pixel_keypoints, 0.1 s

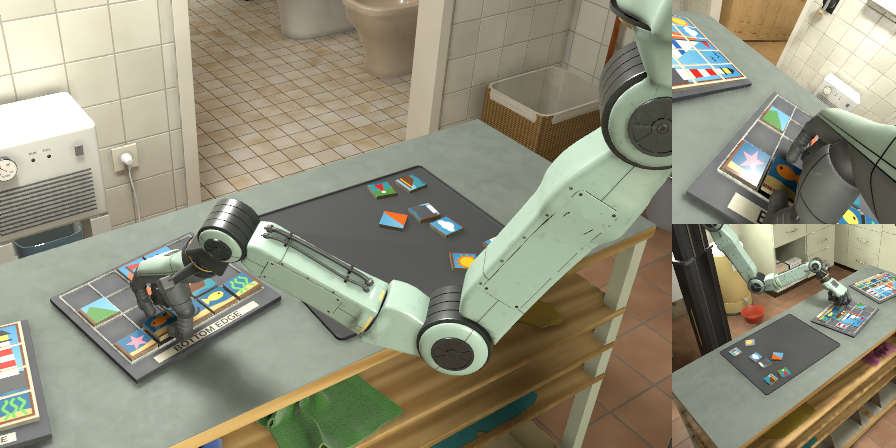R -275 162 1269, -12 86 49, -72 -42 56, 26, tips 22 26 129, 22 86 131, 8 54 76, -14 52 67. Base. Camera 891, 4 -82 -57

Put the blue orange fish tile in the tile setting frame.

R329561504334663507323649501t500508498i501491497m500499501r500500500 B500500500
